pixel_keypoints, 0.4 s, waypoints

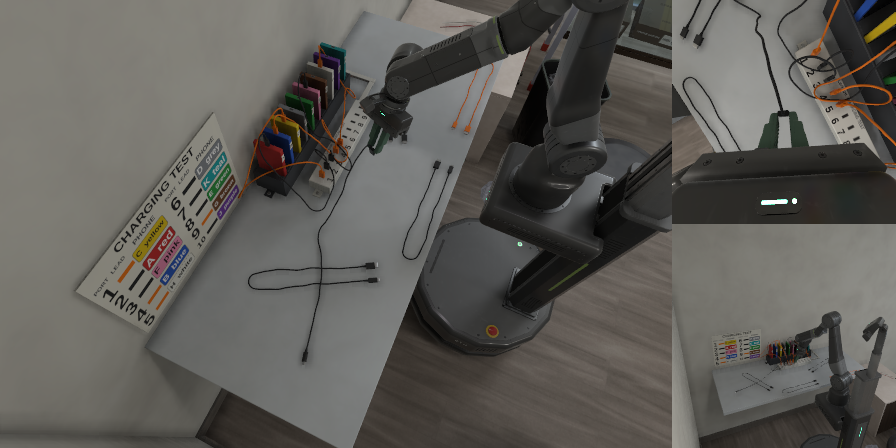R 99 -198 1062, -24 62 75, -66 -67 35, 15. Base. Camera 991, 0 -46 -89

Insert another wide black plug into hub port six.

R549296599540362578532358571 B500500500
